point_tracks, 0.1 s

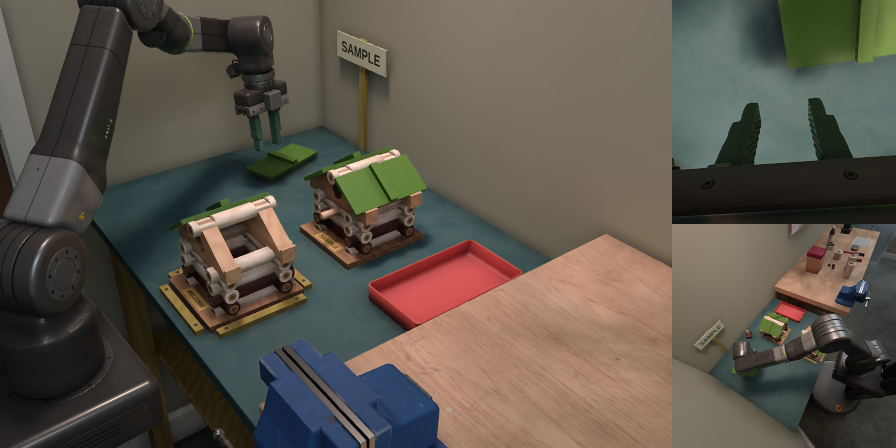R -145 -175 1504, 10 90 43, 66 -38 64, 39. Base. Camera 743, -1 -85 -52
0: (258.8, 85.4, 1.453)
1: (256.7, 145.1, 1.485)
2: (276.8, 136.6, 1.523)
base: (0.000, 0.000, 0.000)

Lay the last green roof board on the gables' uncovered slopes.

0: (268.8, 82.7, 1.493)
1: (264.7, 140.1, 1.531)
2: (283.3, 131.6, 1.570)
